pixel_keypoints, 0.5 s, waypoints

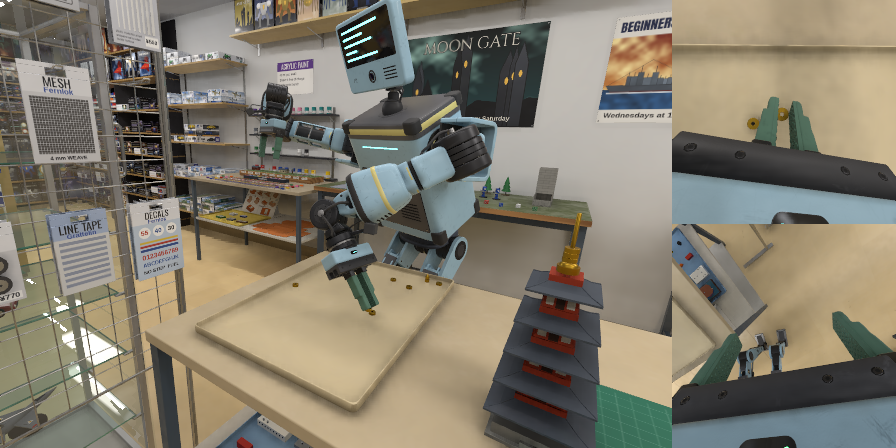R -240 -247 1218, -16 98 14, -58 -21 78, 110. L 69 164 714, 40 87 -27, -75 15 -65, 14. Base. Camera 386, 3 -97 -25

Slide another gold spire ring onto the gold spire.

R437344500 L554459288585550289591546283 B500500500
